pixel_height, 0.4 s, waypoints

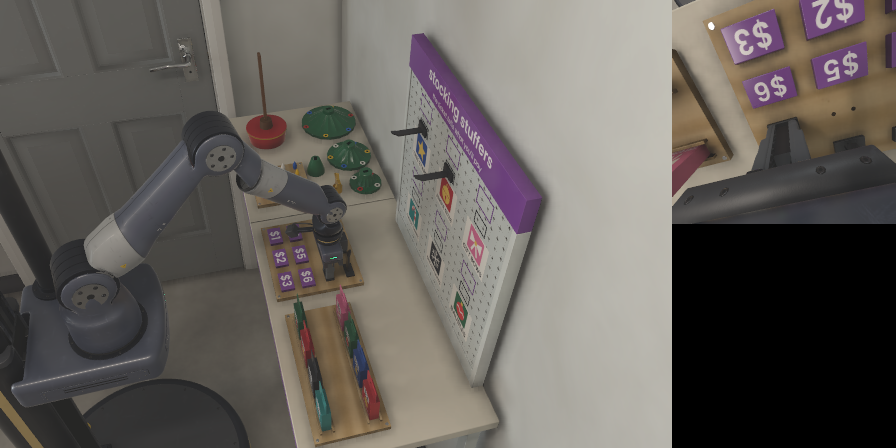R -24 1159 995, 0 100 0, -24 0 97, 16. Base. Camera 1177, 0 71 71, 100 0 0

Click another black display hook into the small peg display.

R328267028500500500484 B500500500
